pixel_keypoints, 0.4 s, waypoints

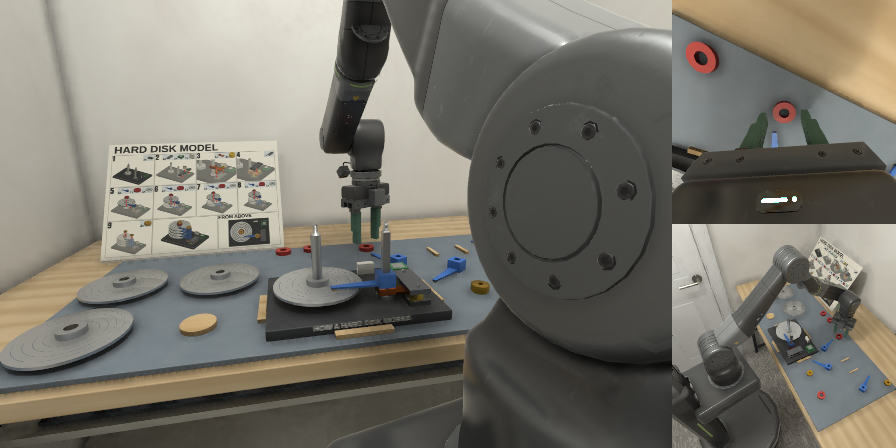R 70 28 784, 3 97 24, 77 -17 61, 48. Base. Camera 261, -3 -97 -24

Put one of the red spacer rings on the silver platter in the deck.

R529451504 B500500500
